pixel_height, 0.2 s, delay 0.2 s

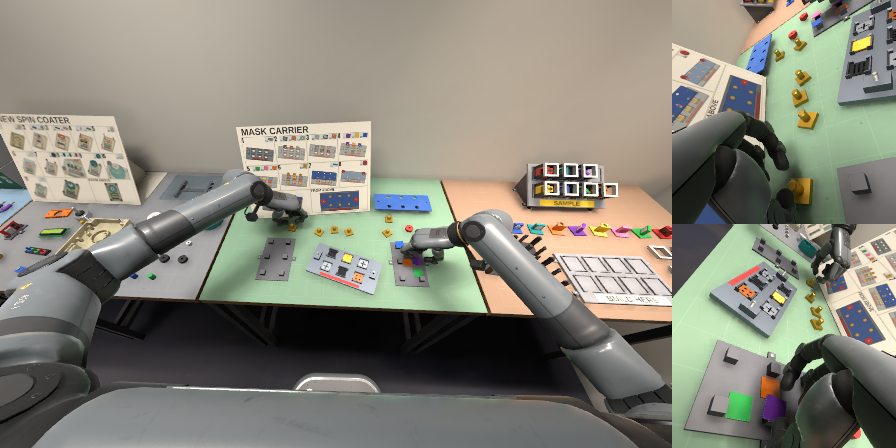R 247 592 339, 0 100 0, -92 0 40, 15, tips 17 24 107, 26 68 109, 6 44 75, -13 40 66. L -149 588 475, -1 100 1, -93 0 -37, 8, tips 17 -29 108, 25 -64 109, 6 -44 75, -13 -40 67. Base. Camera 618, 0 78 62, 100 0 0

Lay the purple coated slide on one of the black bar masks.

R416260013500500500494t500505500i500495500m500500500r500500500 L291221030t500499499i500500500m500500500r500500499 B500500500
